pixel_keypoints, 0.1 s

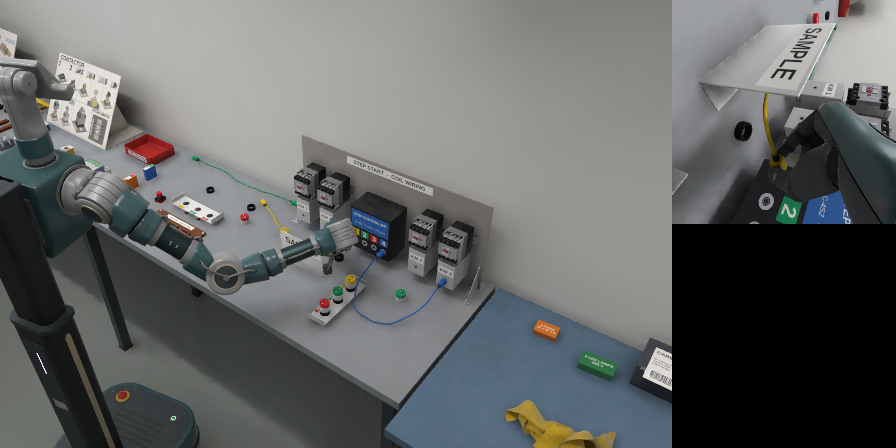R 27 58 1851, 50 24 83, -78 -29 55, 3, tips 16 34 124, 16 59 125, 7 45 63, -10 43 56, -22 42 50. Base. Camera 1255, -2 -80 -61

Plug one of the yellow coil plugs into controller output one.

R488515502511529504507528501t501513496i503486495m500500500r500500500l500500500 B500500500
